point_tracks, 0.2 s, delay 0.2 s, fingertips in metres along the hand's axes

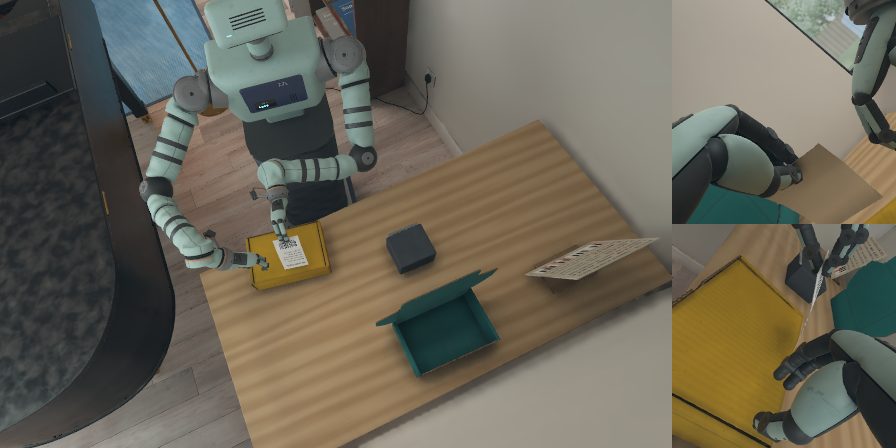R -245 127 1209, 11 39 92, 99 -7 -9, 33, tips 12 17 104, 18 62 105, 3 63 105. L -151 43 1160, 24 90 36, -8 -36 93, 0, tips 12 -37 104, 17 -45 105, 3 -48 104. Base. Camera 1250, -11 -39 -92
0: (241.4, 252.3, 1.100)
1: (245.9, 265.5, 1.212)
2: (262.9, 264.3, 1.207)
3 thumb: (0.012, 0.017, 0.104)
4 index: (0.018, 0.062, 0.105)
5 middle: (0.003, 0.063, 0.105)
10: (271.0, 199.8, 1.116)
11: (283.3, 236.5, 1.169)
12: (283.0, 239.2, 1.151)
13 thumb: (0.012, -0.037, 0.104)
14 index: (0.017, -0.045, 0.105)
15 middle: (0.003, -0.048, 0.104)
base: (0.000, 0.000, 0.000)

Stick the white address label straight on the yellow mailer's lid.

0: (241.3, 252.4, 1.099)
1: (245.7, 265.6, 1.211)
2: (263.0, 264.5, 1.206)
3 thumb: (0.012, 0.016, 0.104)
4 index: (0.018, 0.063, 0.105)
10: (264.1, 200.4, 1.119)
11: (276.4, 237.0, 1.172)
12: (275.9, 239.7, 1.154)
13 thumb: (0.014, -0.047, 0.100)
14 index: (0.017, -0.037, 0.102)
15 middle: (0.003, -0.045, 0.103)
